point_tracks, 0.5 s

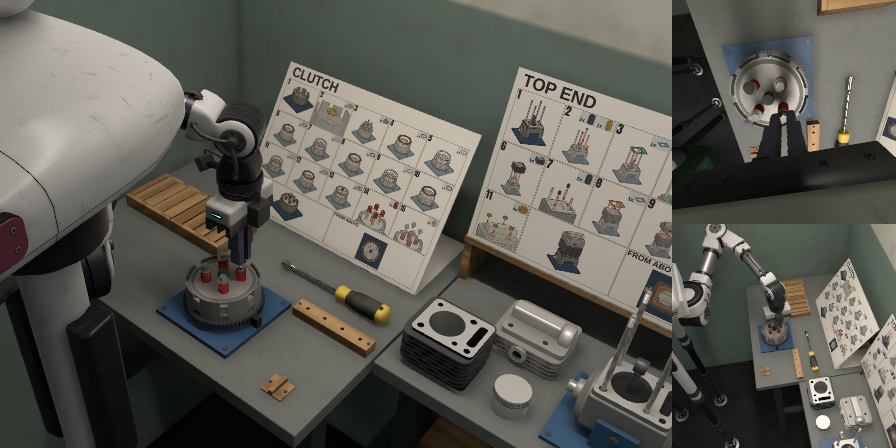R -152 47 1139, -7 81 59, 50 -48 72, 9. Base. Camera 1643, 6 -80 -59
0: (239.1, 189.9, 1.069)
1: (234.4, 257.3, 1.128)
2: (245.3, 248.1, 1.149)
base: (0.000, 0.000, 0.000)

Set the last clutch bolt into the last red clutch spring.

0: (239.6, 194.3, 1.072)
1: (236.8, 259.3, 1.136)
2: (244.3, 252.8, 1.150)
